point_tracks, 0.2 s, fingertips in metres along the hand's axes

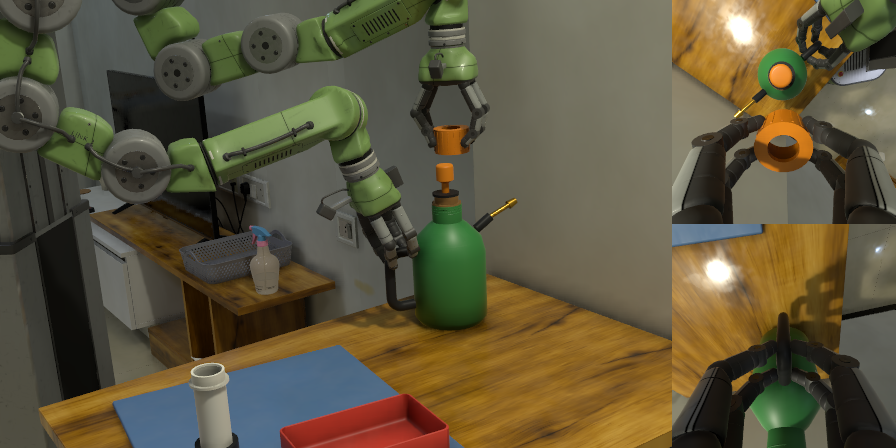R 100 48 1452, 39 85 36, -33 -24 91, 10, tips 18 -13 146, 18 13 146, -18 13 146, -18 -13 146. L 191 -143 1495, 8 96 27, -92 -3 38, 38, tips 19 26 146, 18 -28 146, -18 -28 146, -18 28 146. Base. Camera 580, -8 -96 -27
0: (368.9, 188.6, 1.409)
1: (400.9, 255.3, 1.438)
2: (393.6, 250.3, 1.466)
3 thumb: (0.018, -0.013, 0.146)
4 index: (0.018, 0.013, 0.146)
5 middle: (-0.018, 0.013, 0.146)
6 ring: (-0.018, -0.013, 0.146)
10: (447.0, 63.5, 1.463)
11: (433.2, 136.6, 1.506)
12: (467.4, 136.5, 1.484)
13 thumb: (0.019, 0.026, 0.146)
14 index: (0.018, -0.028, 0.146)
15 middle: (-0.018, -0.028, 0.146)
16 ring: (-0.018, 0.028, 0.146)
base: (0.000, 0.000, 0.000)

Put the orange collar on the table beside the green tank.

0: (368.9, 188.2, 1.409)
1: (399.7, 254.1, 1.443)
2: (394.8, 250.8, 1.461)
3 thumb: (0.018, 0.010, 0.133)
4 index: (0.018, -0.019, 0.127)
5 middle: (-0.018, -0.021, 0.126)
6 ring: (-0.018, 0.020, 0.126)
10: (449.0, 69.1, 1.479)
11: (442.6, 139.9, 1.529)
12: (461.8, 142.4, 1.496)
13 thumb: (0.018, 0.002, 0.136)
14 index: (0.020, 0.008, 0.130)
15 middle: (-0.016, 0.009, 0.130)
16 ring: (-0.016, -0.009, 0.130)
